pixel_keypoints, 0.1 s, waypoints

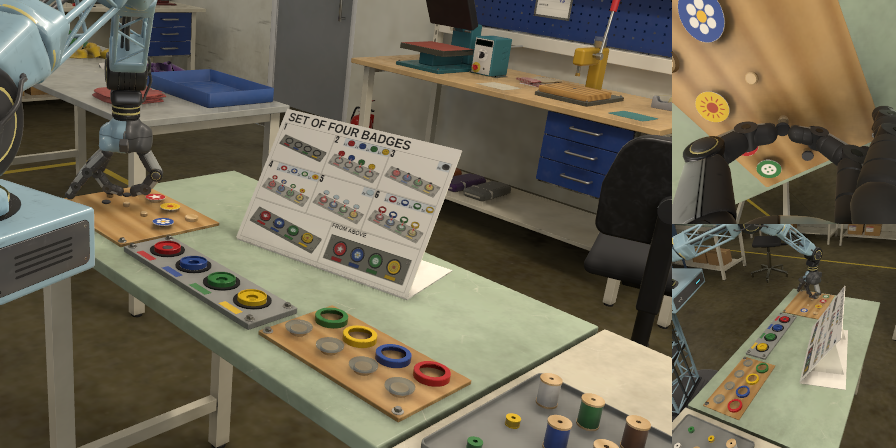R -475 -68 1774, -9 94 34, -99 -4 -16, 12, tips 0 -20 158, 30 116 164, 0 15 160, -30 117 164. Camera 615, 9 -94 -34

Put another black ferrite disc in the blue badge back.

R292375492298453492287452493t500502499i500500500m500499500r500499500
